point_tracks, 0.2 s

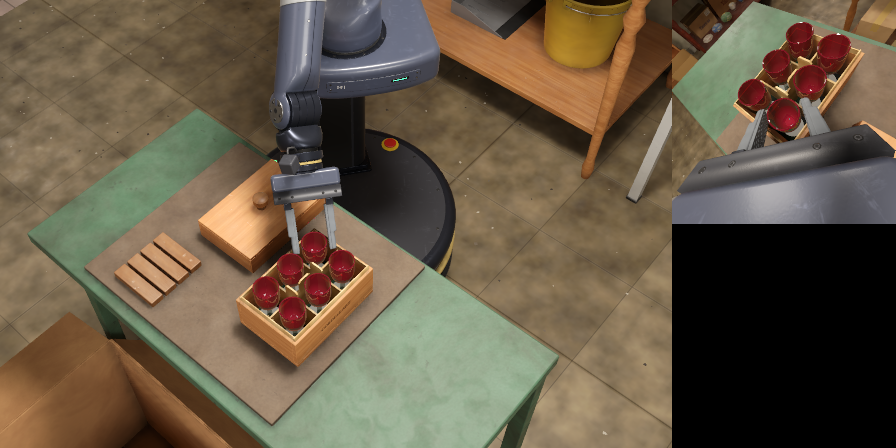R -37 33 1429, 13 99 9, -99 14 -7, 49. Base. Camera 1260, -2 -61 -79
0: (302.9, 170.6, 1.418)
1: (333.6, 239.8, 1.432)
2: (292.0, 245.8, 1.427)
base: (0.000, 0.000, 0.000)

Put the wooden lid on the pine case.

0: (302.8, 166.3, 1.411)
1: (335.8, 235.6, 1.424)
2: (289.8, 242.2, 1.419)
